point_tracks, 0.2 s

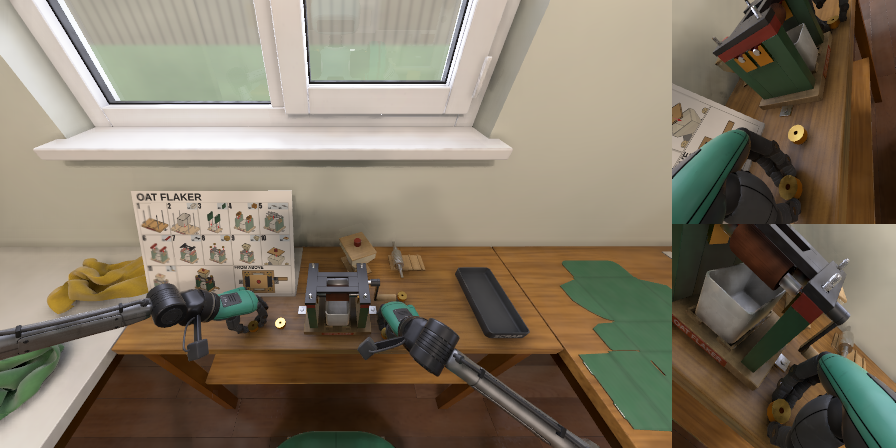R 127 272 556, 1 76 65, -13 -65 75, 19, tips 14 30 124, 24 65 125, 6 63 125, -10 43 56, -22 42 51. L -213 257 572, 1 75 66, -78 41 -46, 19, tips 14 -29 124, 25 -64 125, 6 -62 125, -10 -43 56, -22 -42 51. Head 0 38. Camera 585, 0 -75 -66
0: (394.3, 307.9, 0.478)
1: (388.7, 340.8, 0.541)
2: (384.0, 324.7, 0.571)
3: (0.014, 0.030, 0.124)
4: (0.024, 0.065, 0.125)
5: (0.006, 0.063, 0.125)
6: (-0.010, 0.043, 0.056)
7: (-0.022, 0.042, 0.051)
10: (237.8, 298.6, 0.493)
11: (244.1, 328.5, 0.563)
12: (258.8, 319.0, 0.581)
13: (0.014, -0.029, 0.124)
14: (0.025, -0.064, 0.125)
15: (0.006, -0.062, 0.125)
16: (-0.010, -0.043, 0.056)
17: (-0.022, -0.042, 0.051)
head: (0.000, 0.664)

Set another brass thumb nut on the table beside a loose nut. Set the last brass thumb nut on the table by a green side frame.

0: (395.1, 305.1, 0.471)
1: (389.7, 339.5, 0.533)
2: (384.4, 322.0, 0.565)
3: (0.014, 0.029, 0.124)
4: (0.024, 0.068, 0.125)
5: (0.006, 0.066, 0.125)
6: (-0.011, 0.043, 0.055)
10: (236.1, 296.0, 0.485)
11: (241.8, 327.2, 0.554)
12: (258.3, 316.6, 0.574)
13: (0.015, -0.027, 0.124)
14: (0.025, -0.067, 0.125)
15: (0.006, -0.065, 0.125)
17: (-0.021, -0.041, 0.051)
head: (-0.001, 0.665)
